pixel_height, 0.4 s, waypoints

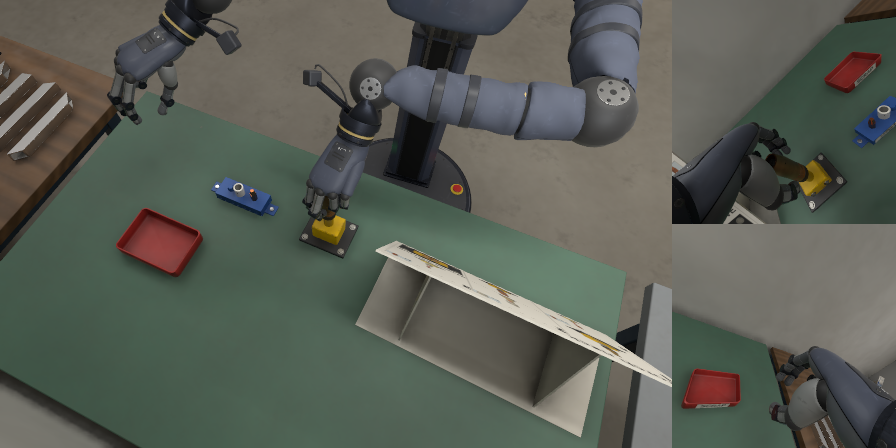R -313 577 506, -28 94 -20, -76 -34 -55, 31, tips 15 23 124, 24 69 125, 6 70 125, -10 41 67, -22 39 59. L -14 685 402, 0 100 0, 56 0 83, 40, tips 15 -19 124, 24 -74 125, 6 -75 125, -10 -40 66, -22 -39 60. Camera 830, 0 89 45, 100 0 0

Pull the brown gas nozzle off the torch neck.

R147110253500500500493t500503500i500497500m500496500r500500499l500500500 L327197145500500500494t500495500i500505500m500504500r499500500l500500499
